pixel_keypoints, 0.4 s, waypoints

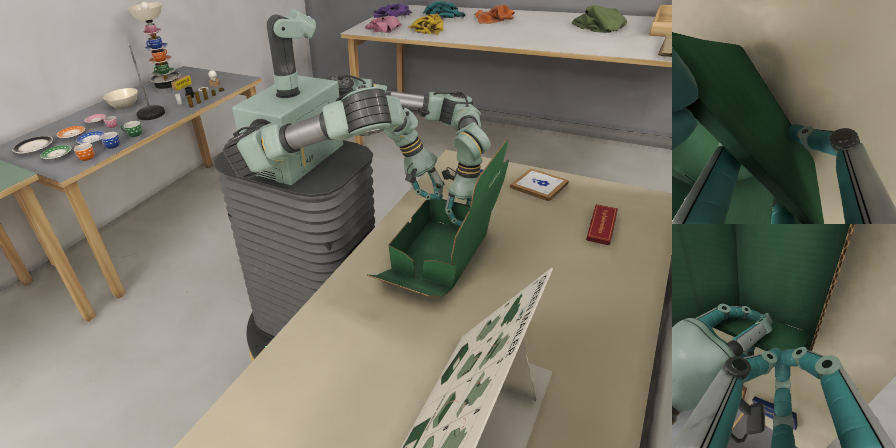R 285 -83 1435, 49 78 40, -50 -12 85, 0, tips 0 -9 148, 6 0 143, -7 2 146. L 361 -5 1434, 2 88 48, 54 -41 73, 3, tips 0 14 143, 5 -5 142, -5 -5 141. Base. Camera 878, -8 -81 -58

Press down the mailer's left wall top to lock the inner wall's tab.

R581413506600465506596465506t500510494i493500497m512496494 L627445496626495504622504500t500480488i478515481m521515482 B500500500
